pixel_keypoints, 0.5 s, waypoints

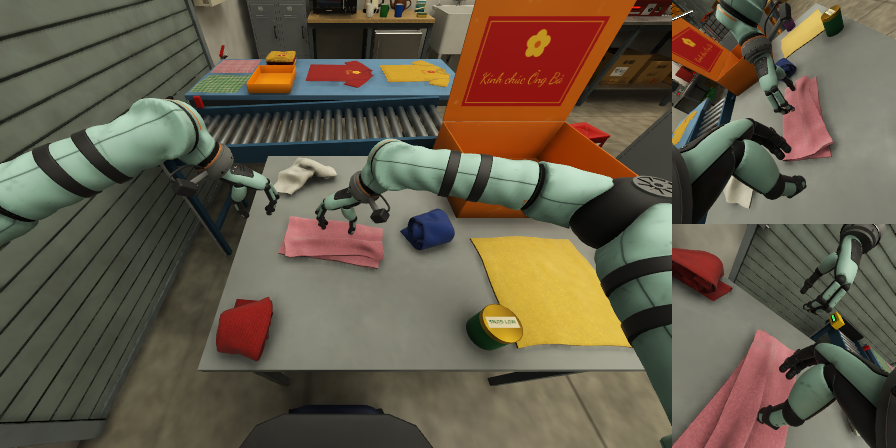R 3 7 523, 1 69 73, -95 -22 23, 51, tips 13 7 105, 18 71 105, 3 71 105. L -167 -27 478, -11 71 70, -90 22 -37, 34, tips 13 -16 104, 18 -62 105, 4 -62 105. Base. Head 0 36. Camera 474, 0 -64 -77

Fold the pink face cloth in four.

R494456550509514555477509534t500499500i500500500m500500500 L400395494395472507425467503t500500500i500500500 B500500500
